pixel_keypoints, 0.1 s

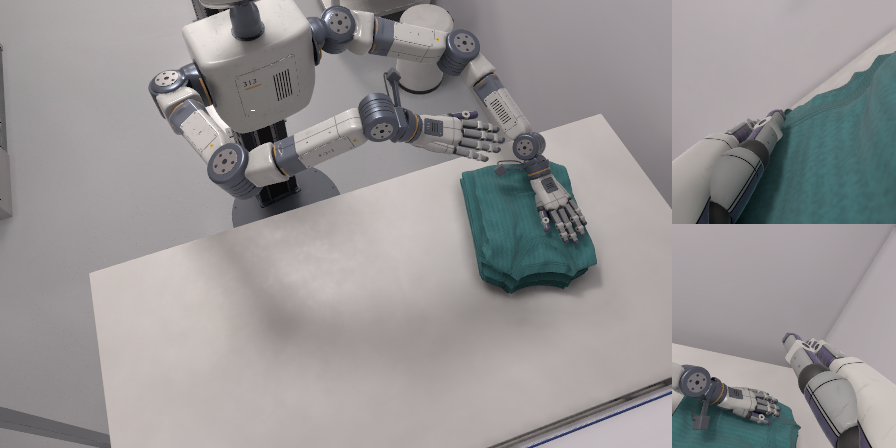R 250 -175 1153, 37 24 90, 93 -4 -37, 30, tips 55 104 74, 27 144 97, 5 154 102, -18 145 97, -40 123 85. L 572 4 1436, 20 78 59, -32 -52 79, 24, tips 55 -104 75, 26 -138 103, 4 -148 108, -18 -145 97, -40 -123 85. Base. Camera 1333, -4 -46 -89

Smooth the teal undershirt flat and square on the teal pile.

R602345500602381499622377501t500500500i500499501m500499501r500500500l500500500 L712442488704489491716504486t500500500i501496496m500494493r500500500l500501500 B500500500
